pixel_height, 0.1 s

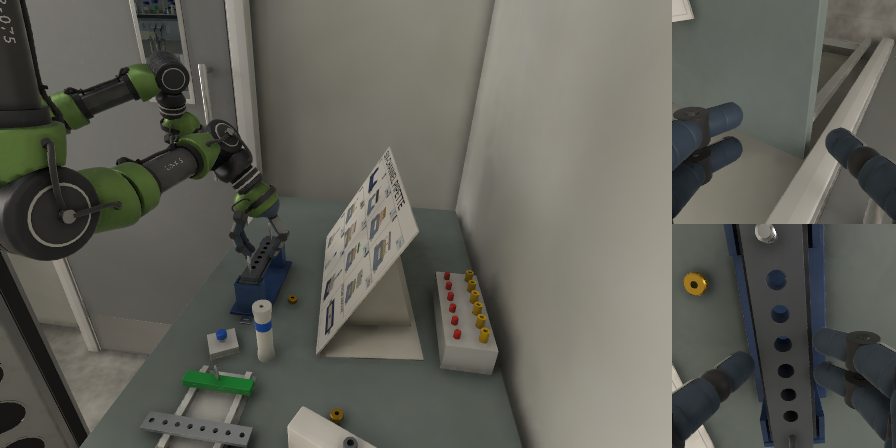R -152 436 684, 0 100 0, -99 0 15, 35, tips 0 -27 145, 12 25 147, -12 25 147. L -316 333 947, 51 85 15, -85 48 20, 50, tips 0 34 146, 12 -33 147, -12 -33 147. Base. Camera 533, 1 47 88, 100 -2 0

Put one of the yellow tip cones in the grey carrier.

R258233138500500500503t500498500i500501500m500501500 L212161200500500500501t500500500i500500500m500500500 B500500500
